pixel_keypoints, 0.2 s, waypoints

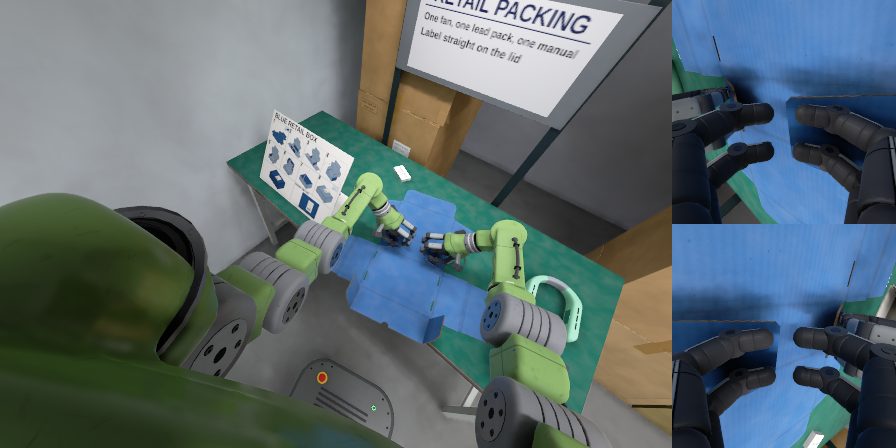R 312 94 857, -59 23 78, -74 -55 -39, 14, tips 18 -15 130, 18 15 130, -18 15 130, -18 -15 131. L 240 64 877, 56 70 44, -62 0 79, 15, tips 18 16 130, 18 -16 130, -18 -16 131, -18 16 131. Base. Camera 794, 0 -58 -81

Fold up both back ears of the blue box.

R620530502591544504584534499t500500501i500500500m500500500r500500500 L550490502t500501501i500500500m500500500r500500500 B500500500
